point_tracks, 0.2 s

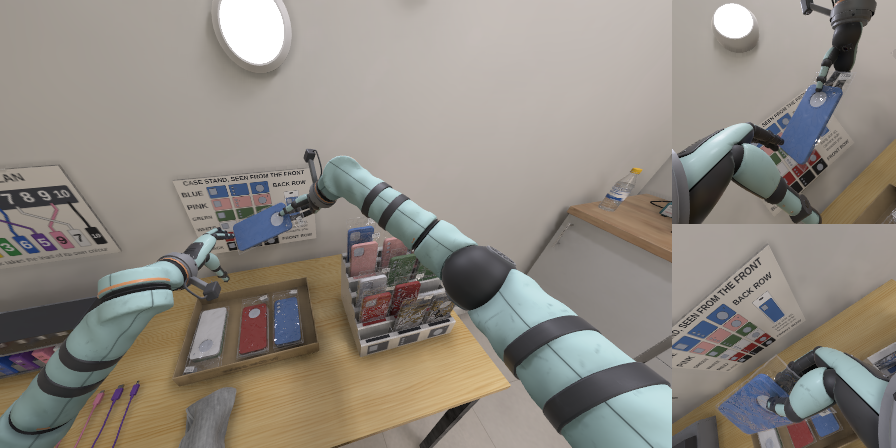R -128 -24 571, -92 36 15, 23 21 95, 6, tips 12 27 104, 20 45 106, 5 46 105. L -247 73 511, 16 37 92, 11 92 -39, 81, tips 12 11 103, 18 -89 104, 3 -89 106. Base. Head 6 32. Camera 675, 0 -82 -57
0: (327.7, 195.6, 0.554)
1: (282.3, 212.2, 0.559)
2: (286.9, 214.8, 0.584)
3: (0.012, 0.027, 0.104)
4: (0.020, 0.045, 0.106)
5: (0.005, 0.046, 0.105)
10: (186.2, 239.3, 0.401)
11: (224.7, 277.5, 0.491)
12: (228.3, 234.5, 0.530)
13: (0.012, 0.011, 0.103)
14: (0.018, -0.089, 0.104)
15: (0.003, -0.089, 0.106)
base: (0.000, 0.000, 0.000)
head: (0.106, 0.557)

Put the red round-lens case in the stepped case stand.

0: (337.3, 173.8, 0.529)
1: (291.8, 195.4, 0.538)
2: (295.2, 197.5, 0.558)
3: (0.014, 0.040, 0.100)
4: (0.019, 0.038, 0.103)
5: (0.005, 0.042, 0.103)
10: (187.7, 247.1, 0.411)
11: (222.6, 286.2, 0.496)
12: (232.3, 243.3, 0.539)
14: (0.018, -0.089, 0.105)
15: (0.003, -0.090, 0.106)
head: (0.106, 0.559)
